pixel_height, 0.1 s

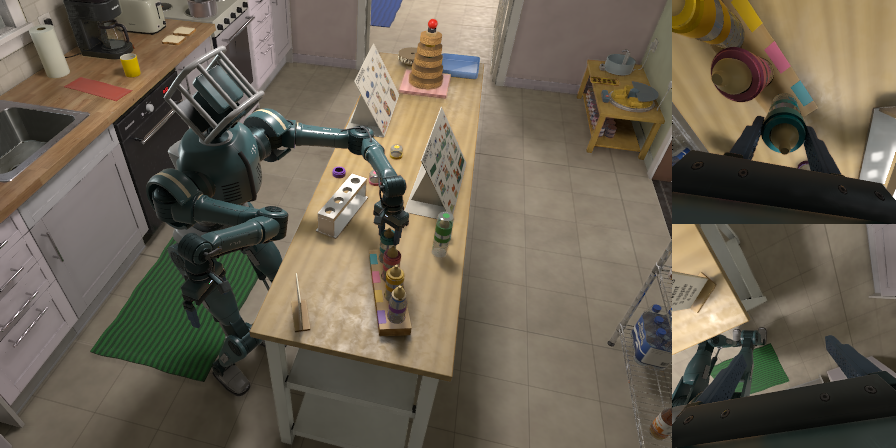R -329 1044 833, 0 100 -1, -42 -1 -91, 110. L 173 1155 1211, 0 100 0, -69 0 73, 55. Base. Camera 1297, 0 67 74, 100 0 0

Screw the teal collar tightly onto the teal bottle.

L388236140500460500489 B500500500
